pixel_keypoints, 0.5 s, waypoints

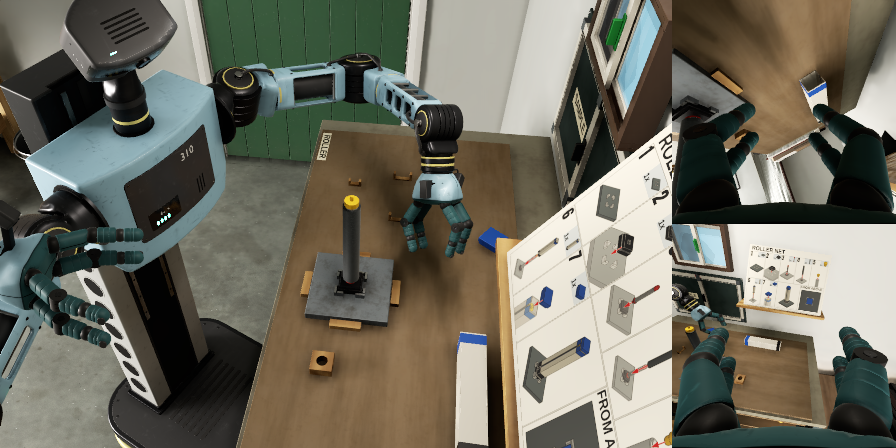R -251 68 705, 98 16 10, -2 62 -78, 112, tips 19 -66 131, 19 66 131, -19 66 131, -19 -66 131. L 183 39 1129, 1 99 17, 78 10 -62, 59, tips 18 38 131, 19 -38 131, -19 -38 131, -19 37 131. Base. Camera 993, -1 -70 -71

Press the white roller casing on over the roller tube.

R173562500 L600433500619534499579527502t500500500i500500500m500499499r500500500 B498511446
